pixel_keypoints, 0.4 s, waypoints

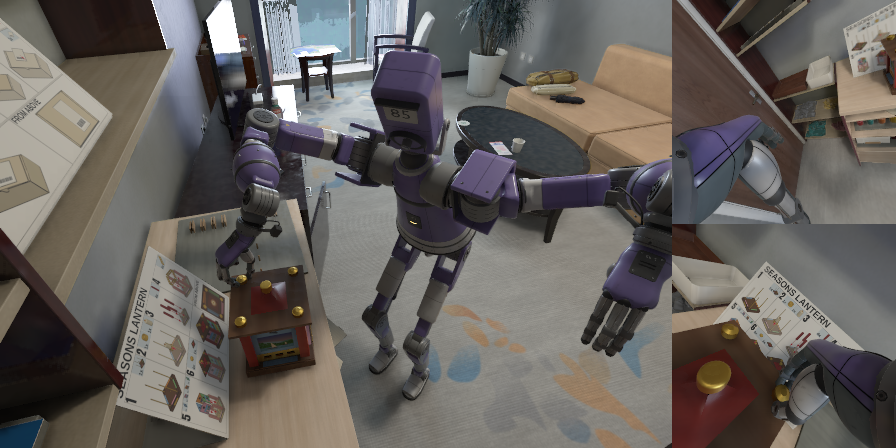R -243 140 924, 8 76 64, -86 38 -34, 19, tips 15 28 124, 23 62 125, 6 62 125, -10 40 64. L 448 157 609, 4 78 63, 66 -49 57, 96, tips 15 12 123, 21 -106 124, 4 -106 125, -13 -107 122. Base. Camera 893, -4 -77 -63

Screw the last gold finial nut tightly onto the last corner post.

R393529501409578494401581505t503530488i498486495m499487494r500500496 L795562500 B500500500
